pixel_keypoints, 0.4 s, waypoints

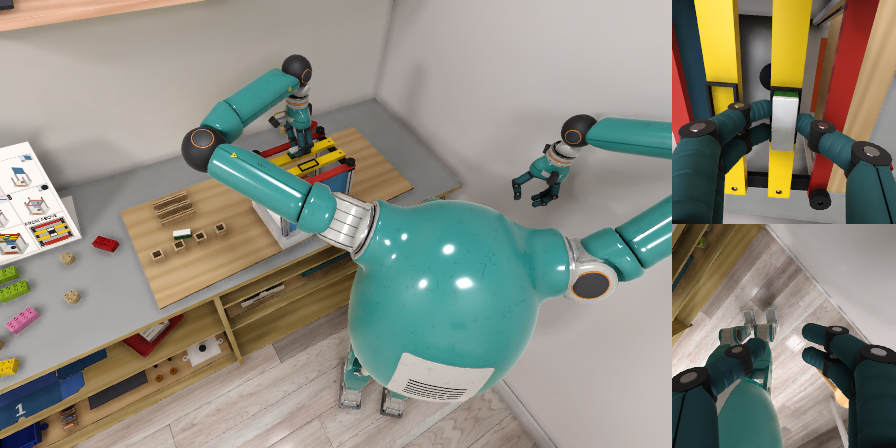R 525 -72 1033, -9 58 81, 97 22 -5, 31, tips 0 -25 145, 12 23 147, -12 23 147. L -110 -217 1078, -7 63 77, -57 -66 48, 17, tips 0 18 145, 12 -17 146, -12 -17 146. Base. Camera 1001, 8 -60 -79

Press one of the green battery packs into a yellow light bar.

R713412501681456500696461501t500501500i500499500m500499499 L461333500457378504465393498t500506500i500494500m500495500 B500500500
